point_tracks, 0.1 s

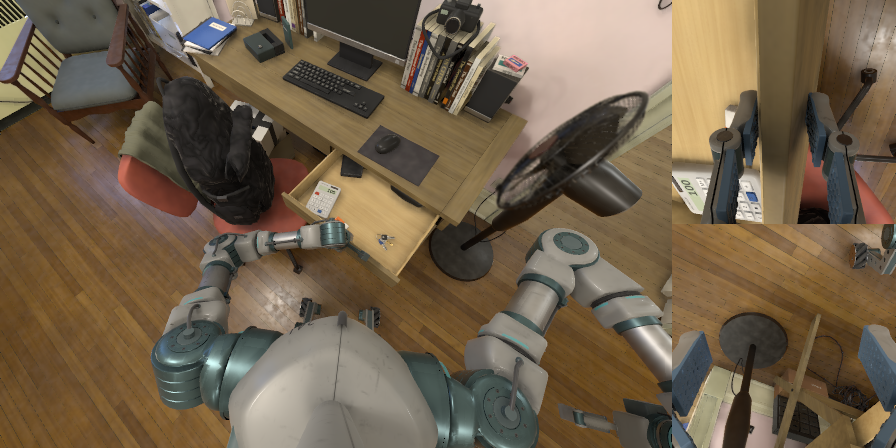R 508 384 489, 0 40 92, -99 -12 6, 96. L 34 65 867, 19 16 97, -60 80 -2, 31. Base. Camera 877, 0 -40 -92
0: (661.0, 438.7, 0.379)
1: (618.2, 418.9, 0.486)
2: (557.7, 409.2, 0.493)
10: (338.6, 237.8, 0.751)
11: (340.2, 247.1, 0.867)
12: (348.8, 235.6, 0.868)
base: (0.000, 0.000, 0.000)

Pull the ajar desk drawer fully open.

0: (660.9, 438.8, 0.379)
1: (618.2, 418.9, 0.486)
2: (557.7, 409.2, 0.493)
10: (332.6, 244.7, 0.744)
11: (338.0, 249.2, 0.860)
12: (341.4, 244.7, 0.861)
